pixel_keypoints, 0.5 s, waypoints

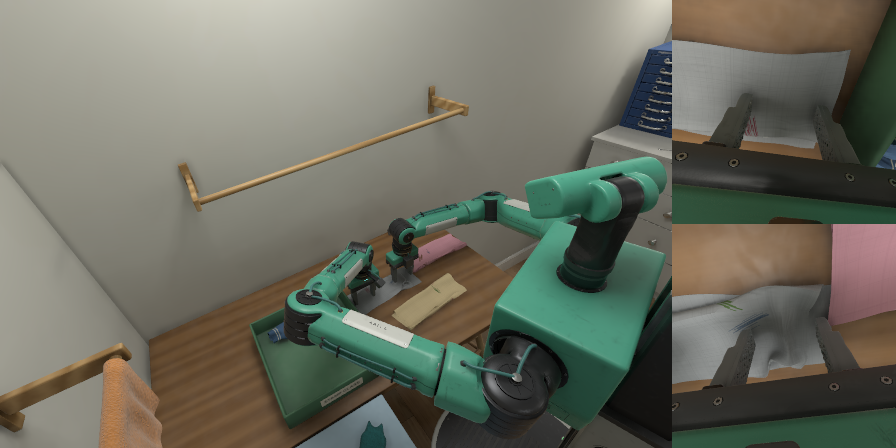R 247 189 1246, 13 79 60, 88 -37 31, 60. L 100 258 1188, 13 79 60, -88 37 -30, 61. Base. Camera 1730, -13 -79 -60

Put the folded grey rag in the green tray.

R565541500556583501573570501 L525572503518615503538600503 B500500500
